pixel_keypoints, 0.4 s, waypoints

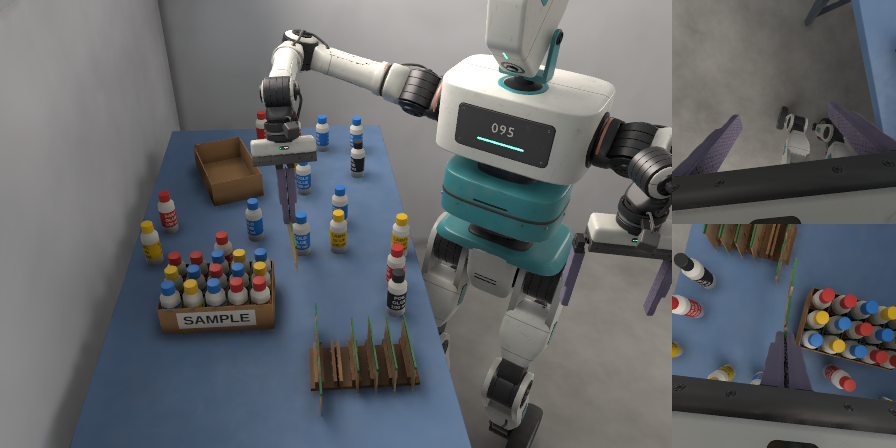R -99 -14 1237, 6 95 30, -98 11 -15, 2. L 466 133 1007, 0 80 60, -99 -10 13, 128. Base. Camera 919, 0 -80 -60

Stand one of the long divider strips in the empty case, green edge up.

R426360586435436584429438585 L789532500724606500813621500 B500500500
